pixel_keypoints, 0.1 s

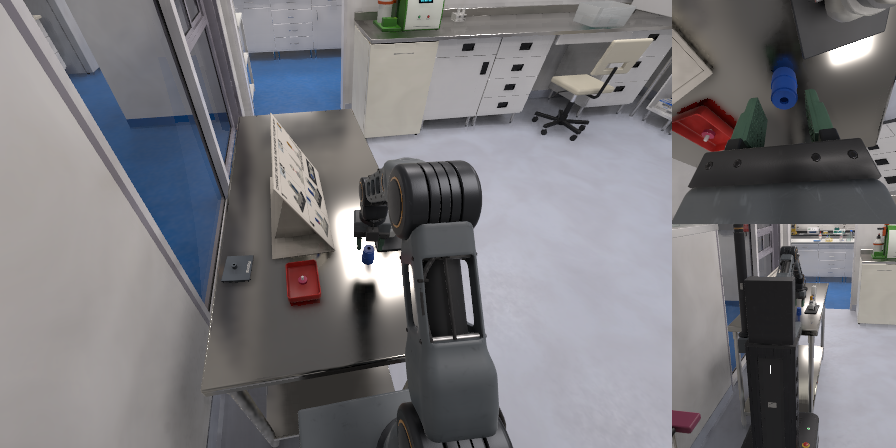R 95 53 855, 0 71 71, 100 3 -3, 48. Base. Head -10 45. Camera 720, 0 -71 -71

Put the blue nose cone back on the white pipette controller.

R535487515520532513543533513 B500500500
